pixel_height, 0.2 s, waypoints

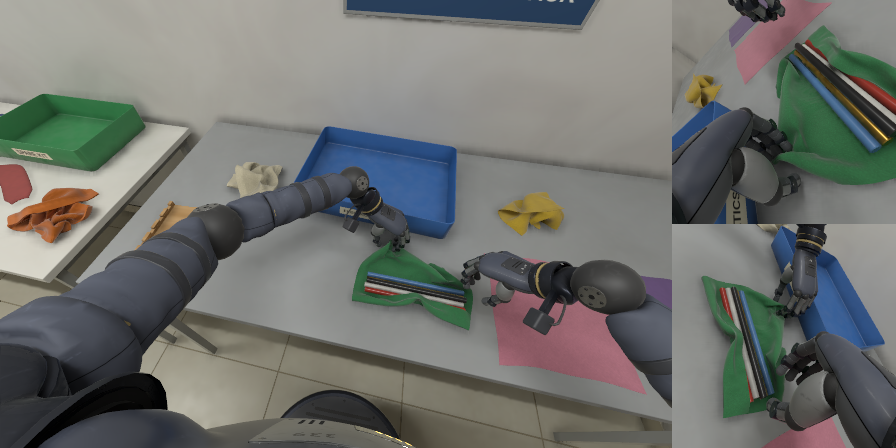R 300 541 240, 0 100 0, -54 0 84, 30, tips 15 24 124, 21 69 125, 4 69 125, -13 70 121, -28 72 109. L 140 622 412, 2 100 0, -96 2 27, 28, tips 15 -25 124, 21 -69 125, 4 -69 125, -12 -69 121, -28 -71 109. Base. Head 10 52. Camera 642, 0 79 61, 100 0 0

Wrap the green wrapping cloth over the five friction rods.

R477290102500500500501t500500500i500500501m500500500r500501500l500501500 L385244020500500500507t500504500i500497500m500497500r500496500l500497500 B500500500 E500500
